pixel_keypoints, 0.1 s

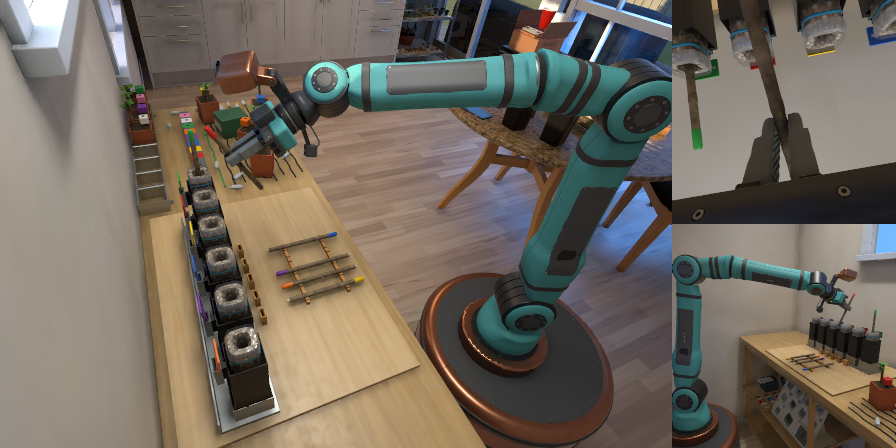R -200 -130 741, -83 56 5, 40 66 -64, 10. Camera 1490, 8 -74 -67

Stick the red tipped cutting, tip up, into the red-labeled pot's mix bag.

R437344502377374471380385476
